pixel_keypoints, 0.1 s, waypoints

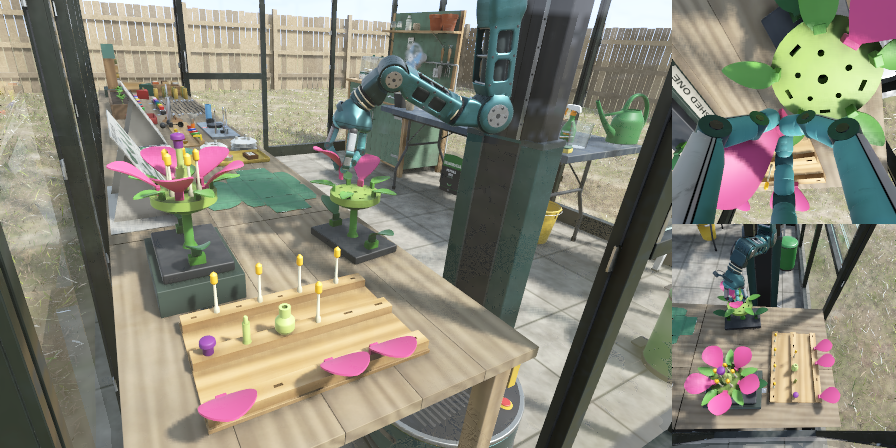R 19 -142 1013, -19 93 31, 90 30 -33, 5, tips 0 -14 151, 4 2 146, -13 7 150. Base. Camera 509, 4 -91 -41

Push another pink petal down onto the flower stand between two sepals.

R514364511502433513509436516t500511494i496497497m514491491 B500500500
